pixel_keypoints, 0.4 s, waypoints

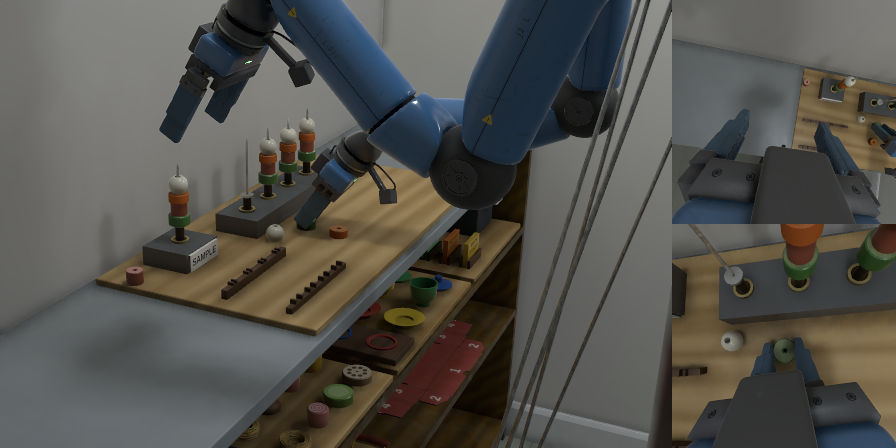R -47 -15 1740, -56 68 48, 34 -34 88, 30. L -175 -132 1279, -47 72 50, 42 -32 85, 94. Base. Camera 651, 2 -93 -36

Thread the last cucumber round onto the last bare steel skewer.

R505364486461447488471435485 L401226500 B500500500
